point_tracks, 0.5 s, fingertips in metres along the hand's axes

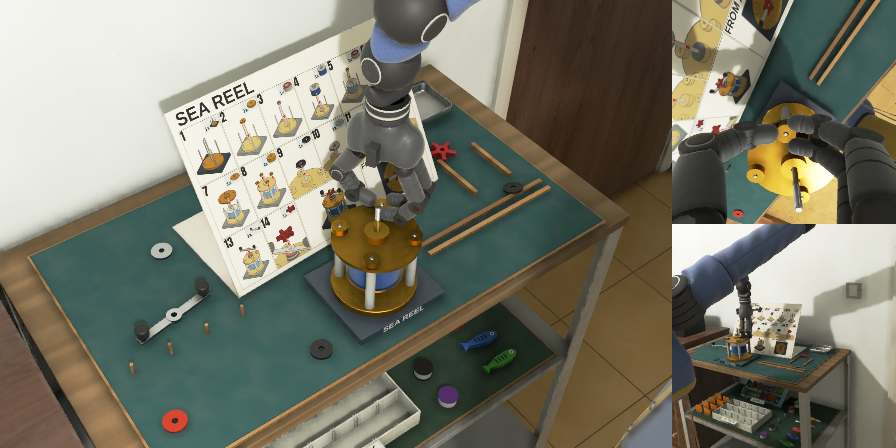R 66 -24 1282, -1 70 72, 90 32 -29, 10, tips 0 -18 158, 15 13 159, -15 15 159. Base. Camera 1039, 1 -69 -72
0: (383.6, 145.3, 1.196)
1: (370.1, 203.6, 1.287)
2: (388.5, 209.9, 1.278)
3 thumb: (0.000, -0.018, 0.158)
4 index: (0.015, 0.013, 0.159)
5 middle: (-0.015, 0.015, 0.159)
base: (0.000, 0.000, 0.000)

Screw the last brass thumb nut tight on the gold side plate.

0: (384.4, 136.3, 1.182)
1: (367.7, 194.3, 1.275)
2: (392.5, 203.0, 1.263)
3 thumb: (0.000, -0.024, 0.157)
4 index: (0.015, 0.019, 0.159)
5 middle: (-0.015, 0.020, 0.159)
